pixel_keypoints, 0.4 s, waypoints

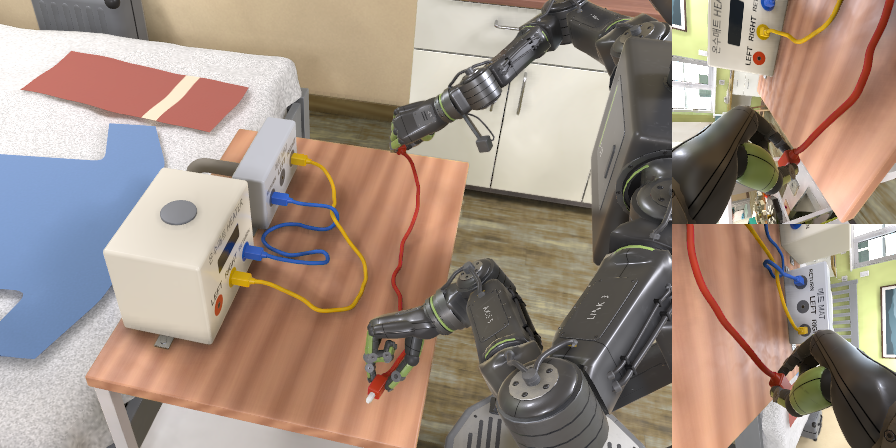R 139 -162 1516, -22 28 94, -92 25 -29, 5, tips 16 33 124, 15 62 125, 7 45 62, -10 42 56, -22 42 51. L 68 234 1098, -29 94 19, 86 35 -38, 6, tips 15 -31 124, 16 -60 125, 7 -45 63, -10 -43 56, -22 -42 51. Base. Camera 1809, 0 -75 -66

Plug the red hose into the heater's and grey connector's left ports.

R571343486551380484543385483t503523491i504479492m500499501r500500500l501499501 L551606512521708520512696520t503476491i505523490m500500500r500501500l500500500 B500500500
